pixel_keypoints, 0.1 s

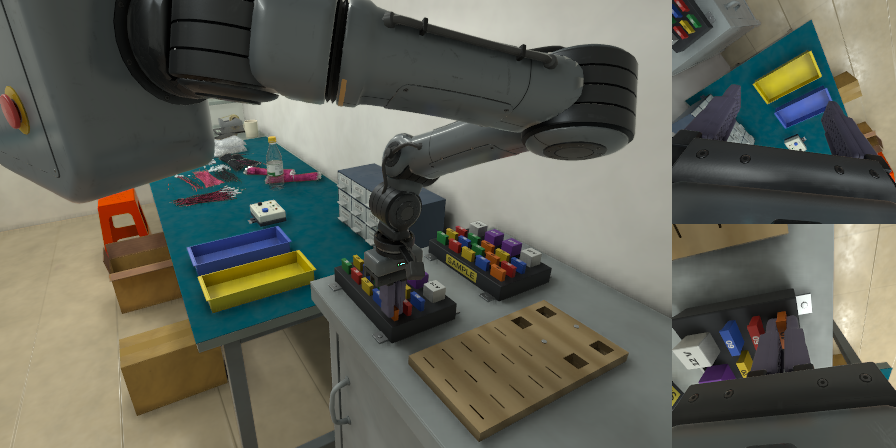R 105 156 795, 3 90 44, -89 22 -39, 9. L -248 -266 874, 3 90 44, -97 -7 23, 94. Base. Camera 550, -3 -90 -44

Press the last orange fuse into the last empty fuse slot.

R556539500564616504545627497 L370212500355307500405307500 B500500500
